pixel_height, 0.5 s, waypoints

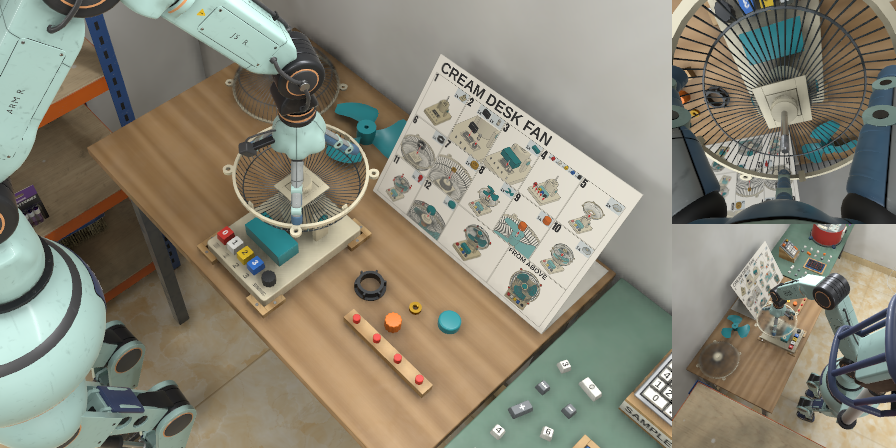R -59 1005 820, 0 100 1, 3 -1 100, 142, tips 0 -104 132, 90 52 135, -90 52 135. Base. Camera 1168, 0 81 58, 100 0 0

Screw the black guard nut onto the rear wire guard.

R300172167500500500500t500523515i484491510m517491510 B500500500
